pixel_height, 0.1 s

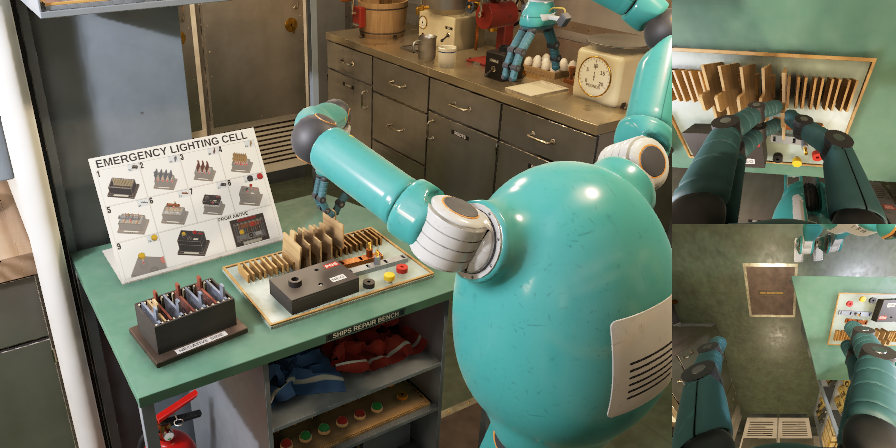R 434 386 1538, 0 100 0, -84 0 -55, 126, tips 0 -75 146, 12 74 147, -12 74 147. L -16 717 1520, -3 100 -3, 87 4 48, 0, tips 0 8 145, 12 -10 146, -12 -9 146. Base. Camera 843, -1 45 89, 100 1 0

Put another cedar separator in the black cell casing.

R532068457 L332193167500500500501t500490496i500507498m500508497
